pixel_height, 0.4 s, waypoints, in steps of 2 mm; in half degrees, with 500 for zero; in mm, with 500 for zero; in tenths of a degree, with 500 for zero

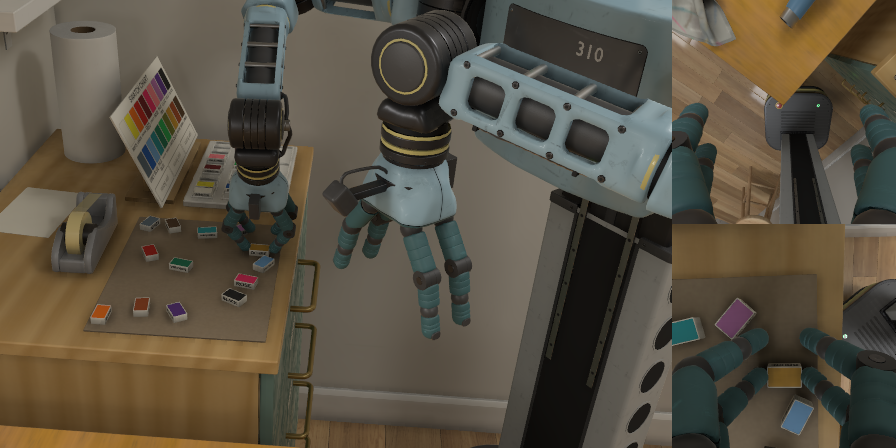R -78 622 1045, 1 95 30, 100 0 -5, 23, tips 19 -19 131, 19 20 131, -19 22 131, -19 -21 131. L 84 419 630, 0 100 0, -59 0 81, 112, tips 19 66 131, 19 -66 131, -19 -66 131, -19 66 131. Base. Camera 1446, 3 49 87, 100 -6 0

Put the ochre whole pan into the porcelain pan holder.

R259225419500500500479t500507497i500486495m500484494r500516494 L398282513 B500500500
